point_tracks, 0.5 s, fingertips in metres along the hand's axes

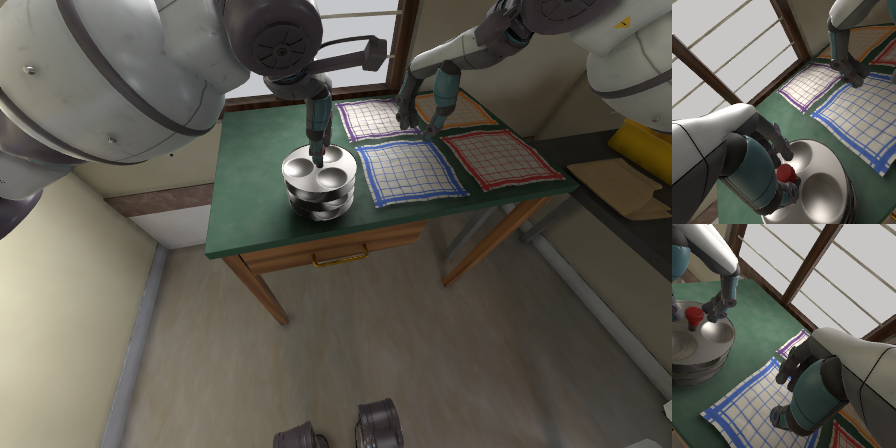R 168 -198 453, 0 59 81, -48 -71 52, 32, tips 21 32 154, 34 85 154, 9 84 154. L -35 -154 440, 0 59 81, -3 81 -59, 32, tips 22 -30 153, 35 -83 155, 9 -83 154. Base. Head -14 54. Camera 1227, 0 -59 -81
0: (440.1, 53.8, 0.356)
1: (426.8, 131.3, 0.440)
2: (409.4, 118.9, 0.467)
3 thumb: (0.021, 0.032, 0.154)
4 index: (0.034, 0.085, 0.154)
5 middle: (0.009, 0.084, 0.154)
10: (312.1, 76.4, 0.343)
11: (316.2, 153.0, 0.424)
12: (318.2, 136.9, 0.455)
13 thumb: (0.022, -0.030, 0.153)
14 index: (0.035, -0.083, 0.155)
15 middle: (0.009, -0.083, 0.154)
base: (0.000, 0.000, 0.000)
head: (-0.239, 0.941)

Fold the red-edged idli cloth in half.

0: (440.2, 53.7, 0.356)
1: (426.8, 131.3, 0.440)
2: (409.5, 118.9, 0.466)
10: (310.4, 54.3, 0.320)
11: (314.7, 142.7, 0.396)
12: (317.6, 121.2, 0.437)
13 thumb: (0.021, -0.022, 0.153)
14 index: (0.034, -0.093, 0.155)
15 middle: (0.009, -0.093, 0.154)
